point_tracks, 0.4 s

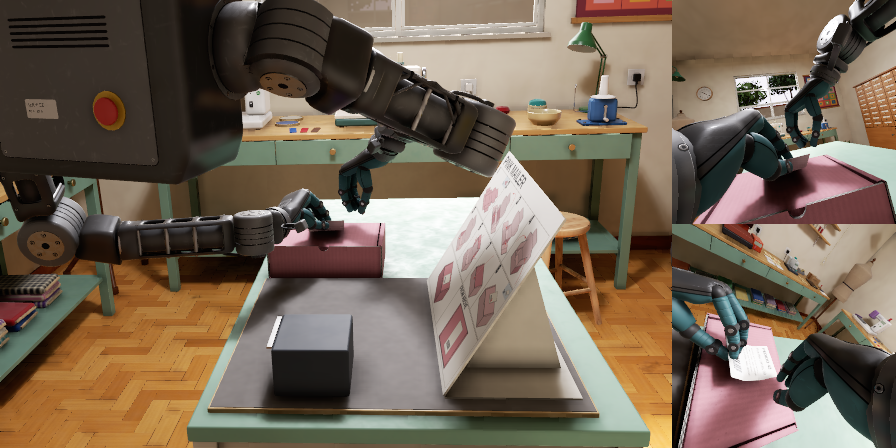R 45 -37 1470, 2 95 32, -74 -20 64, 12, tips 15 34 124, 21 60 125, 4 61 125, -12 61 122. L -25 -4 1412, 58 39 71, 1 87 -49, 0, tips 15 -41 124, 21 -53 125, 4 -53 126, -13 -55 121. Base. Camera 1362, -3 -95 -31
0: (355.1, 151.8, 1.432)
1: (361.2, 207.3, 1.460)
2: (350.0, 204.5, 1.481)
3: (0.015, 0.034, 0.124)
4: (0.021, 0.060, 0.125)
5: (0.004, 0.061, 0.125)
6: (-0.012, 0.061, 0.122)
10: (286.7, 197.0, 1.327)
11: (323.2, 225.1, 1.407)
12: (323.2, 216.8, 1.417)
13: (0.015, -0.041, 0.124)
14: (0.021, -0.053, 0.125)
15: (0.004, -0.053, 0.126)
16: (-0.013, -0.055, 0.121)
base: (0.000, 0.000, 0.000)

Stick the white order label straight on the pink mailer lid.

0: (355.1, 151.8, 1.432)
1: (361.2, 207.3, 1.460)
2: (350.1, 204.5, 1.481)
3: (0.015, 0.033, 0.124)
4: (0.021, 0.061, 0.125)
5: (0.004, 0.060, 0.126)
10: (287.2, 196.9, 1.327)
11: (323.6, 225.1, 1.408)
12: (323.6, 216.7, 1.417)
13: (0.016, -0.048, 0.122)
14: (0.020, -0.048, 0.124)
15: (0.004, -0.052, 0.126)
